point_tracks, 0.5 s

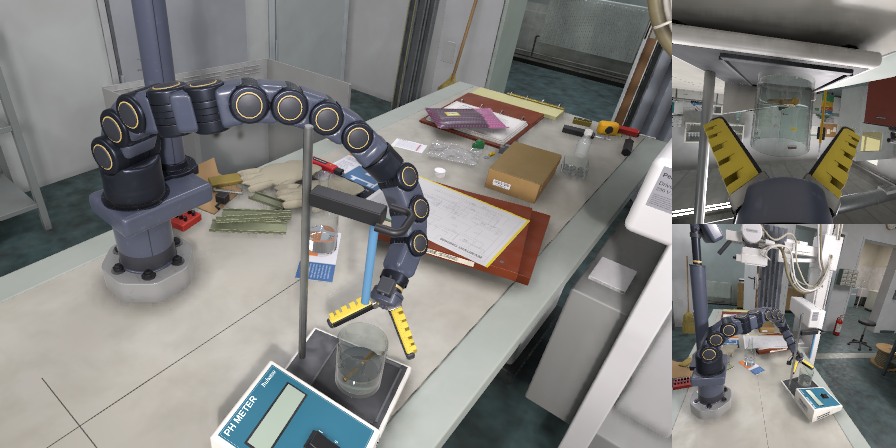R 49 180 761, -40 85 -34, 90 30 -32, 88. Camera 656, 6 -82 -57
0: (395.9, 271.6, 0.801)
1: (335.6, 327.9, 0.778)
2: (400.7, 354.5, 0.743)

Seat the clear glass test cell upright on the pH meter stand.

0: (417.5, 223.7, 0.812)
1: (361.1, 281.5, 0.806)
2: (425.2, 304.5, 0.771)
